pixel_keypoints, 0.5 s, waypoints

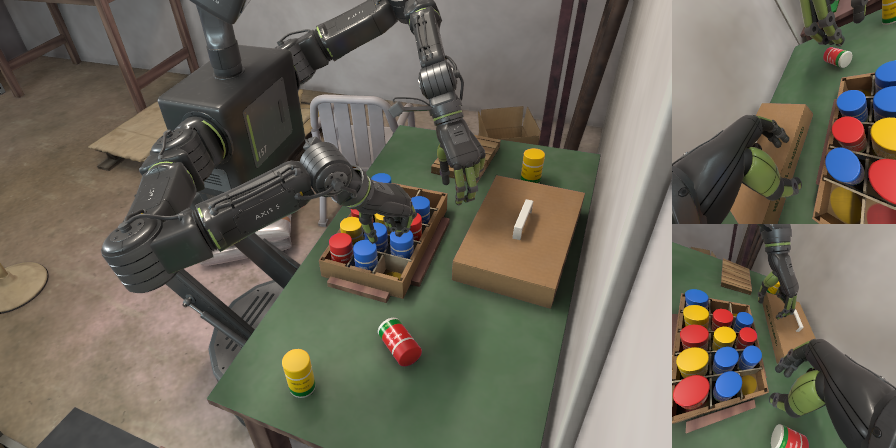R 89 14 981, 8 72 69, 91 -34 25, 32, tips 15 23 126, 25 70 128, 7 71 126, -10 40 63, -21 39 57. L 247 -74 1132, 12 76 64, -33 -58 74, 56, tips 15 -11 125, 24 -82 126, 6 -82 125, -10 -41 66, -21 -39 60. Base. Camera 821, -10 -76 -65

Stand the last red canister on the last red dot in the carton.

R591648391547674429588646439t500485499i499516498m500515499r500500503l500500502 L618372500607431502627462498t500501500m500500500l500500500 B500500500
